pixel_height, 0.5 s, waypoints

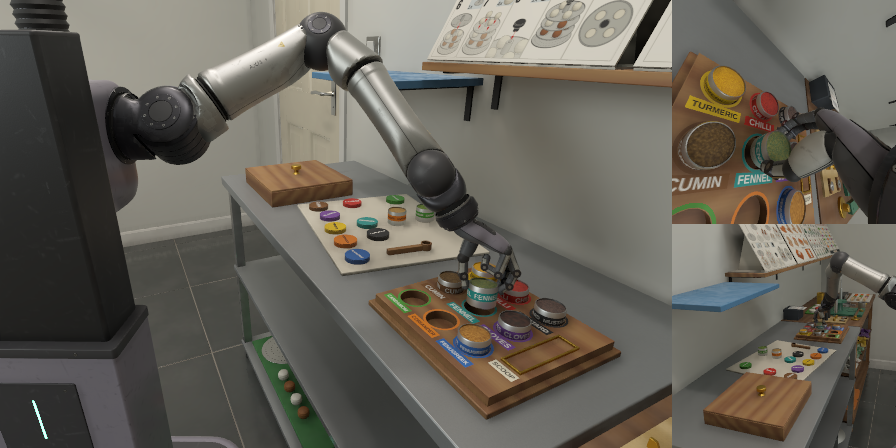R 237 349 596, -2 99 -12, 99 0 -15, 40, tips 13 13 105, 20 65 105, 5 66 105, -8 36 47. Base. Camera 416, 0 38 92, 100 0 0

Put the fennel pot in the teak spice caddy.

R480286061500500500485t500508499i499495500m500496499r500499501 B500500500
